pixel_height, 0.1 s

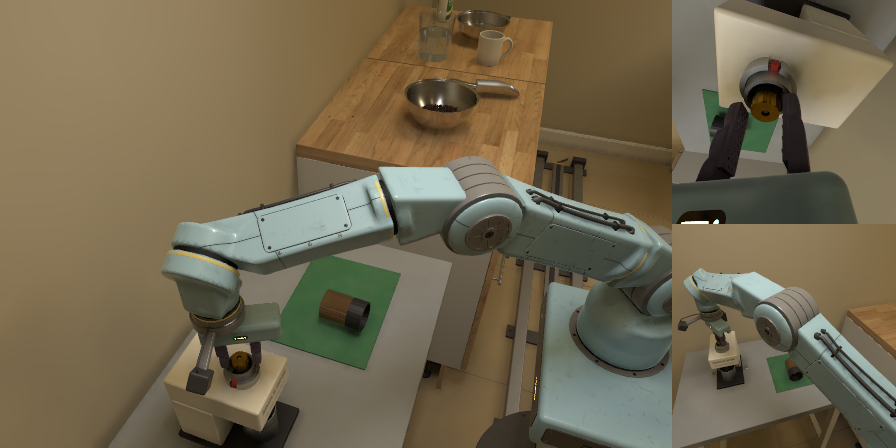R -151 610 423, 0 100 0, -99 0 -14, 33. Base. Camera 813, 0 65 76, 100 0 0

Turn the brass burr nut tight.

R229361203500447500500 B500500500
